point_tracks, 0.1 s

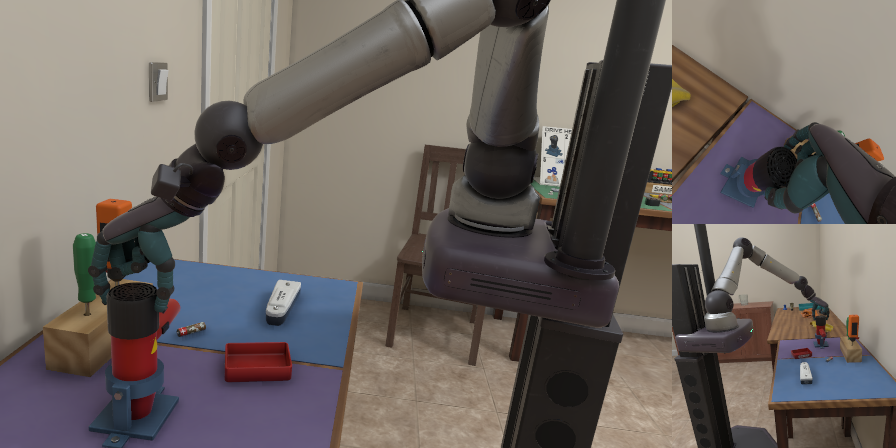R -249 91 652, -7 96 26, -99 -11 13, 36, tips 17 12 124, 16 81 125, 6 45 62, -11 43 56, -22 42 51. Base. Camera 463, 9 -95 -29
0: (129.8, 201.9, 0.620)
1: (154.4, 299.6, 0.648)
2: (111.6, 293.8, 0.656)
3: (0.017, 0.012, 0.124)
4: (0.016, 0.081, 0.125)
5: (0.006, 0.045, 0.062)
6: (-0.011, 0.043, 0.056)
7: (-0.022, 0.042, 0.051)
base: (0.000, 0.000, 0.000)

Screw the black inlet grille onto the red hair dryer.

0: (130.3, 202.2, 0.617)
1: (141.3, 302.6, 0.638)
2: (125.0, 291.0, 0.664)
3: (0.016, 0.028, 0.123)
4: (0.017, 0.065, 0.123)
5: (0.006, 0.045, 0.063)
